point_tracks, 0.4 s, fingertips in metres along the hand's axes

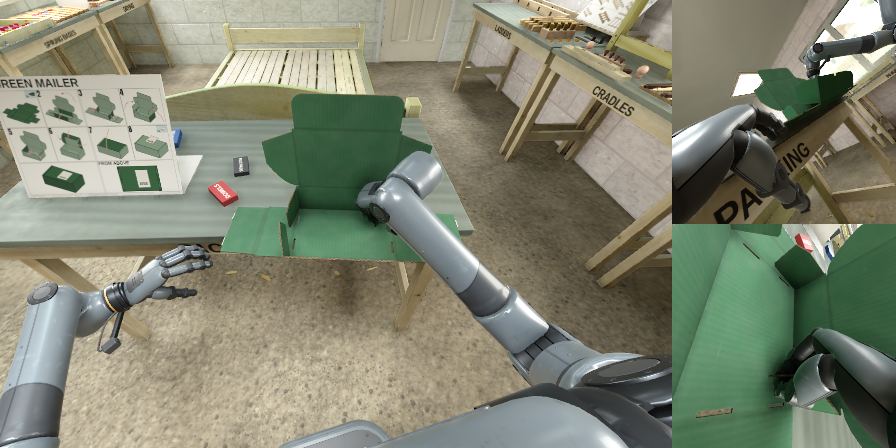R 105 -14 689, 30 46 83, -81 -34 48, 0, tips 15 38 123, 24 51 124, 6 51 123, -13 49 119. L -329 127 657, 66 7 75, -49 79 36, 89, tips 17 6 124, 28 -99 125, 6 -100 125, -17 -100 121. Base. Head -15 48. Camera 1304, 0 -67 -74
0: (367.0, 190.6, 0.588)
1: (380.6, 218.8, 0.684)
2: (373.5, 216.2, 0.693)
3 thumb: (0.015, 0.038, 0.123)
4 index: (0.024, 0.051, 0.124)
5 middle: (0.006, 0.051, 0.123)
6 ring: (-0.013, 0.049, 0.119)
10: (135.8, 280.6, 0.567)
11: (189.4, 292.4, 0.676)
12: (203.8, 259.2, 0.637)
13 thumb: (0.017, 0.006, 0.124)
14 index: (0.028, -0.099, 0.125)
15 middle: (0.006, -0.100, 0.125)
16 ring: (-0.017, -0.100, 0.121)
base: (0.000, 0.000, 0.000)
head: (-0.260, 0.840)

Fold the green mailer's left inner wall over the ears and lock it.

0: (365.7, 195.3, 0.606)
1: (379.8, 223.8, 0.698)
2: (372.9, 221.3, 0.708)
3 thumb: (0.021, 0.067, 0.110)
4 index: (0.023, 0.036, 0.117)
5 middle: (0.006, 0.047, 0.121)
10: (169.4, 284.2, 0.597)
11: (216.7, 293.2, 0.707)
12: (230.2, 261.2, 0.665)
13 thumb: (0.017, 0.006, 0.123)
14 index: (0.028, -0.100, 0.125)
